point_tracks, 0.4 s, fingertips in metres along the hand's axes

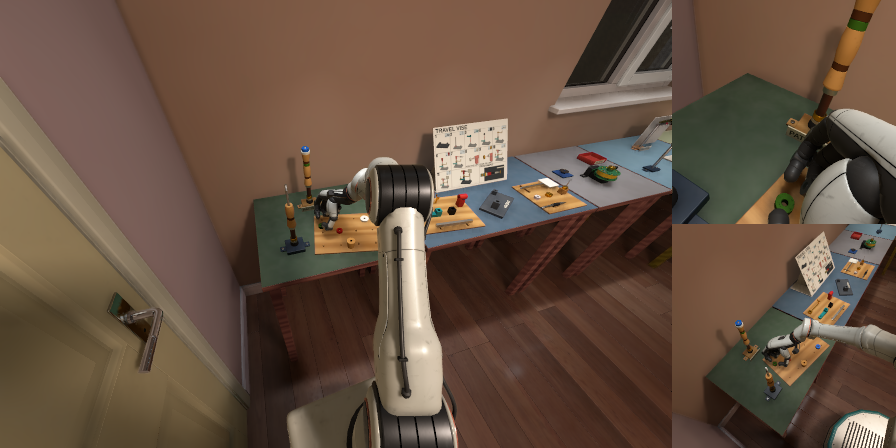R -63 -4 1042, -34 80 50, -44 -60 67, 20, tips 24 37 155, 24 96 157, 9 61 105, -14 58 93, -31 56 84. Camera 738, 0 -74 -67
0: (329.2, 196.9, 0.983)
1: (321.5, 225.1, 1.029)
2: (317.6, 219.2, 1.056)
3 thumb: (0.024, 0.037, 0.155)
4 index: (0.024, 0.096, 0.157)
5 middle: (0.009, 0.061, 0.105)
6 ring: (-0.014, 0.058, 0.093)
7 little: (-0.031, 0.056, 0.084)

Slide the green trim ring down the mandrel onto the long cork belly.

0: (329.9, 197.6, 0.989)
1: (322.3, 225.5, 1.037)
2: (318.4, 219.5, 1.063)
3 thumb: (0.023, 0.038, 0.155)
4 index: (0.024, 0.095, 0.157)
5 middle: (0.009, 0.062, 0.105)
6 ring: (-0.014, 0.057, 0.094)
7 little: (-0.031, 0.055, 0.084)
